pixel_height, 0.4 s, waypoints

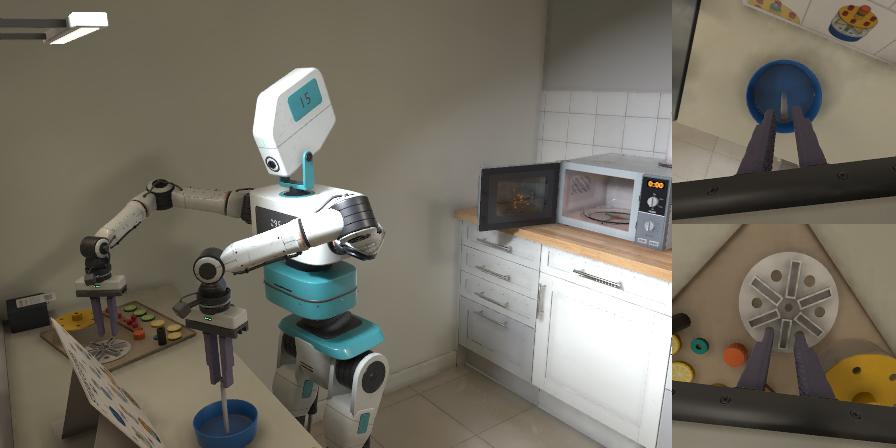R -690 726 1481, 0 100 0, -100 0 2, 28. L -264 637 1055, 0 100 0, -89 0 46, 22. Base. Camera 778, -1 27 96, 100 3 0

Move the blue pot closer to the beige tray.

R107330052 L221378141500500500491 B500500500
